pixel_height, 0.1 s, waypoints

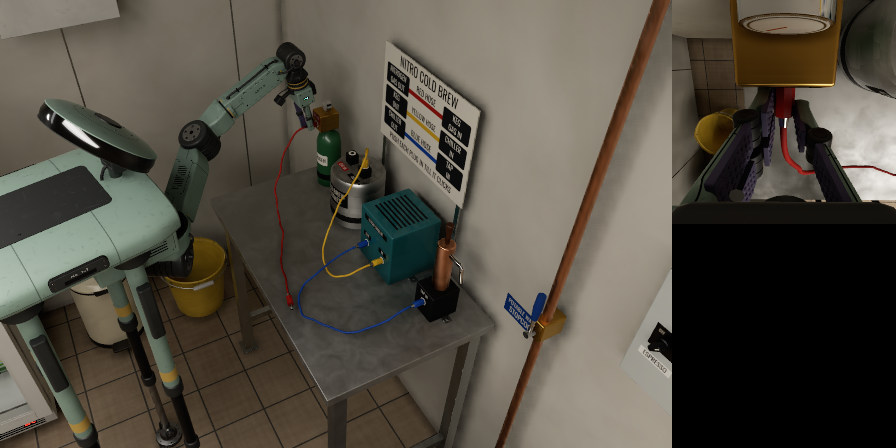R -85 1071 1679, 18 98 10, 47 0 -88, 17. Base. Camera 1328, 0 67 74, 100 0 0

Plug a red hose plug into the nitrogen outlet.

R307122256500500501491 B499501501
